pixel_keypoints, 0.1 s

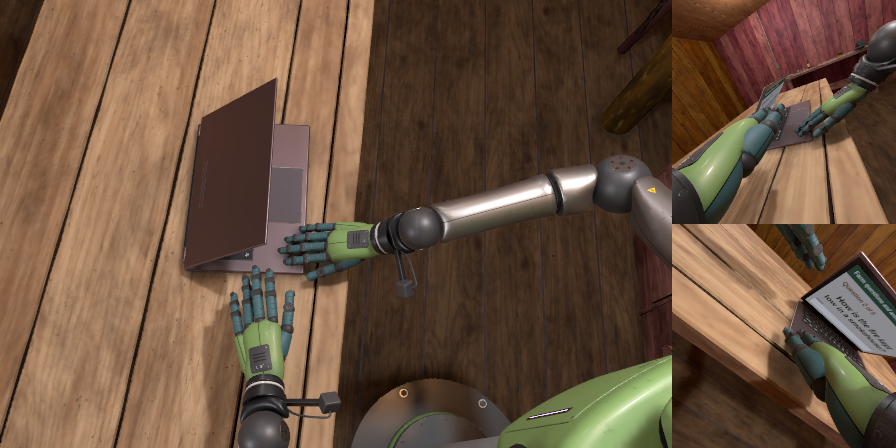R 1 81 1158, -20 36 91, -98 -11 -17, 34, tips 56 104 74, 27 146 93, 4 158 96, -18 148 94, -40 123 85. L -93 174 1022, 12 -14 98, 28 96 10, 30, tips 56 -104 74, 27 -143 97, 4 -154 102, -17 -143 101, -40 -123 85. Camera 1917, 5 -38 -92

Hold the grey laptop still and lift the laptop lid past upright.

R512533511511564509491562513t500500500i500497503m500493508r500497504l500499499 L455674508467653508459617506t500500500i500501501r500497496l500499499
